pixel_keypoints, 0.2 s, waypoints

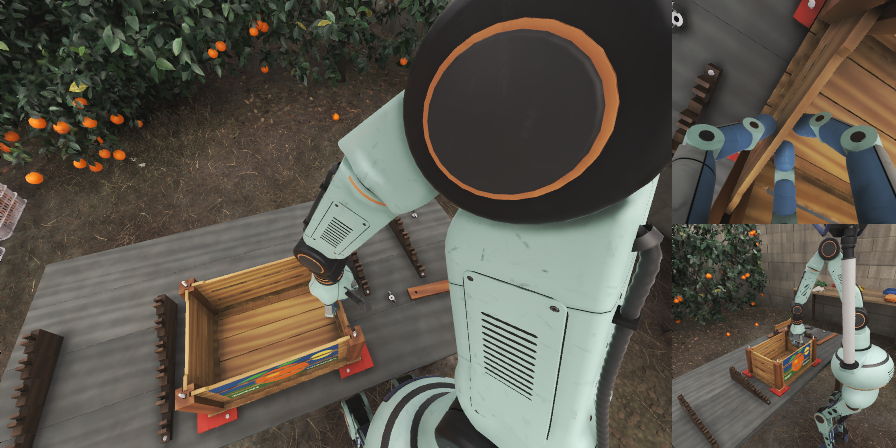R -1 182 641, 9 58 81, -94 32 -12, 17, tips 0 -17 147, 14 8 147, -14 9 146. Base. Head -18 52. Camera 721, 0 -62 -79

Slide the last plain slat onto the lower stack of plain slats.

R493572471509599476488610474t500493500i507504500m493503500 B500500500 E500500
